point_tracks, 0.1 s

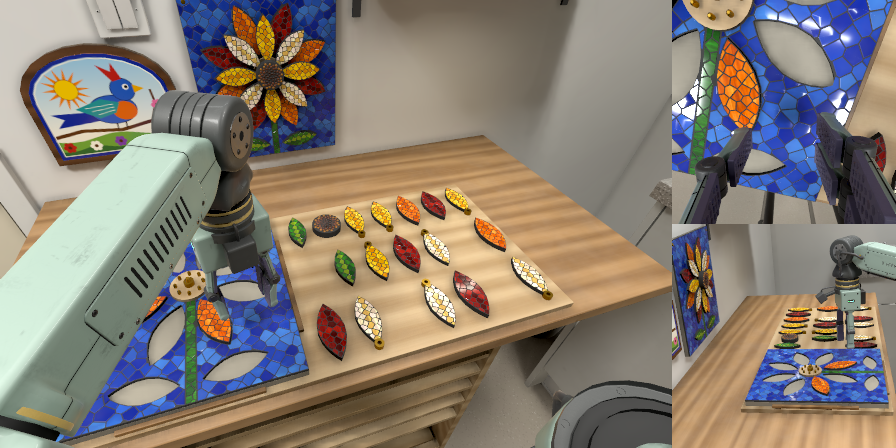R -125 101 491, -2 76 65, 85 -33 41, 52. Base. Camera 485, 1 -76 -65
0: (228.6, 231.2, 0.413)
1: (218.2, 307.4, 0.476)
2: (268.0, 285.8, 0.506)
base: (0.000, 0.000, 0.000)

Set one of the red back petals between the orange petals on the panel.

0: (273.9, 232.3, 0.412)
1: (257.2, 306.6, 0.478)
2: (306.9, 288.7, 0.502)
